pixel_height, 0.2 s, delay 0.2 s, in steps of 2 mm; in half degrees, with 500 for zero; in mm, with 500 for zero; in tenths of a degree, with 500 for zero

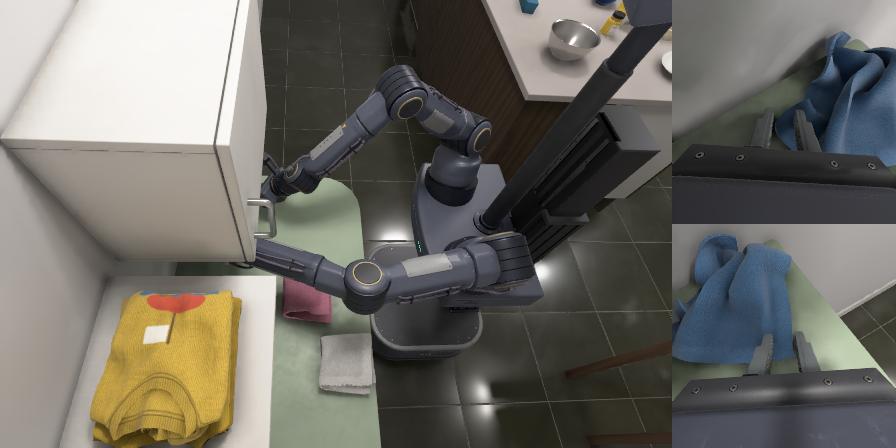R -164 917 647, -66 72 24, 40 6 91, 27. L -290 917 505, -56 68 48, 61 -6 79, 25. Base. Camera 1735, 8 85 52, 100 -9 0

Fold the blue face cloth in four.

R252195408500500500490 L202232408499500500492 B500500500
